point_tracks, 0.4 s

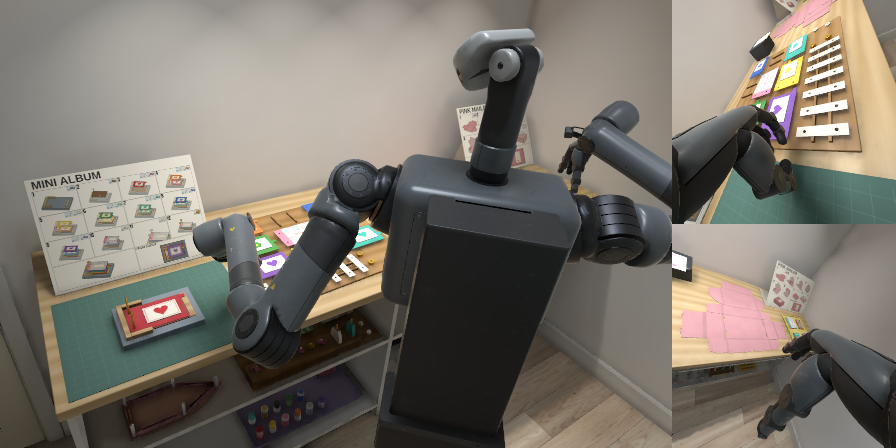R 617 -121 1246, -7 85 52, 21 -50 84, 96, tips 17 -13 122, 29 106 123, 6 107 125, -18 107 121. L -239 151 1243, -7 85 51, -36 46 -81, 12, tips 18 -27 107, 26 -66 109, 6 -44 75, -13 -40 67. Base. Camera 847, 7 -85 -52
0: (585.1, 133.9, 1.183)
1: (573.9, 186.7, 1.197)
2: (565.0, 168.2, 1.294)
3: (0.017, -0.013, 0.122)
4: (0.029, 0.106, 0.123)
5: (0.006, 0.107, 0.125)
6: (-0.018, 0.107, 0.121)
10: (242.5, 242.5, 1.182)
11: (240.9, 284.0, 1.231)
12: (247.1, 277.2, 1.256)
13: (0.018, -0.027, 0.107)
14: (0.026, -0.066, 0.109)
15: (0.006, -0.044, 0.075)
16: (-0.013, -0.040, 0.067)
base: (0.000, 0.000, 0.000)

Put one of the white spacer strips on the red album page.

0: (585.0, 134.0, 1.183)
1: (573.8, 186.7, 1.197)
2: (565.0, 168.2, 1.295)
10: (260.8, 240.7, 1.206)
11: (256.9, 280.7, 1.257)
12: (265.6, 275.3, 1.279)
13: (0.017, -0.026, 0.107)
14: (0.026, -0.066, 0.108)
16: (-0.013, -0.039, 0.067)
